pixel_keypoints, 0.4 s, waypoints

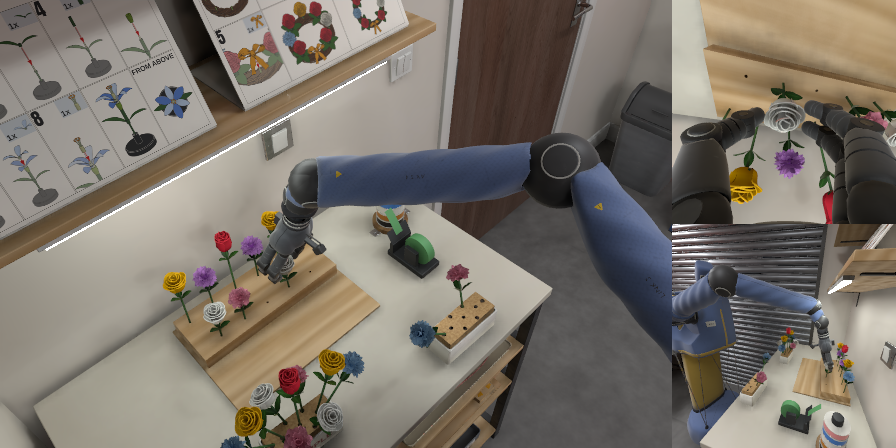R -124 91 1345, -21 55 80, -62 56 -55, 51, tips 0 -37 177, 15 36 178, -15 36 178. Base. Camera 1156, -6 -69 -72

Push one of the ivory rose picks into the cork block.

R455515500454546495440564504t500503500i500497499m500492500 B500500500
